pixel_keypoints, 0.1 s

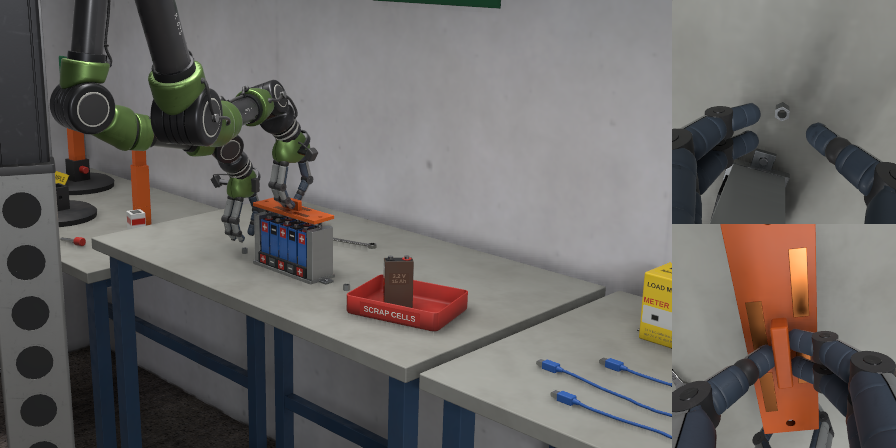R -96 -52 2182, -1 96 27, -73 18 -66, 7, tips 0 -13 145, 12 10 146, -12 10 146. L -213 19 2336, 0 96 27, 54 -23 81, 34, tips 0 25 145, 12 -26 146, -12 -26 146. Base. Camera 708, 0 -96 -27

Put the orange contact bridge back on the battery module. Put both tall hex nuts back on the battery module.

R455387501459466500452468502t500515494i500487494m500488495 L407436500414506499402514501t500498501i500501500m500501500 B500500500
